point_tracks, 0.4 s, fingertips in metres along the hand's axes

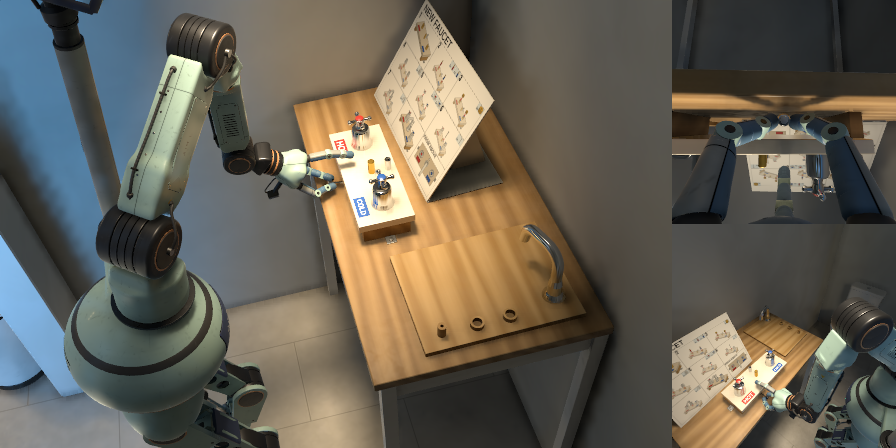R -12 -108 1823, 83 20 53, 4 -95 30, 58, tips 0 -16 147, 12 8 147, -70 41 147. Base. Camera 1323, -9 -66 -75
0: (287.3, 166.2, 1.760)
1: (329.4, 193.5, 1.811)
2: (330.8, 163.1, 1.835)
3 thumb: (0.000, -0.016, 0.147)
4 index: (0.012, 0.008, 0.147)
5 middle: (-0.070, 0.041, 0.147)
base: (0.000, 0.000, 0.000)

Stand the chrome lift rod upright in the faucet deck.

0: (279.9, 164.7, 1.751)
1: (322.5, 191.7, 1.802)
2: (323.9, 162.0, 1.825)
3 thumb: (0.000, -0.015, 0.147)
4 index: (0.011, 0.006, 0.146)
5 middle: (-0.071, 0.041, 0.147)
